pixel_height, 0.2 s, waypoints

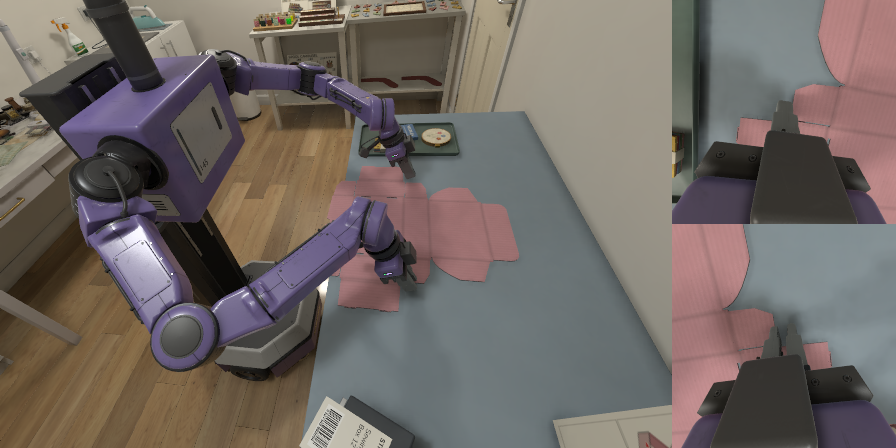R 101 597 366, 41 91 -7, -16 0 -99, 12. L 162 596 738, 41 91 -7, -16 0 -99, 0. Base. Camera 623, -7 73 68, 99 10 0

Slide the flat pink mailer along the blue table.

R405283014500500499488 L406175015499500500500 B500500500
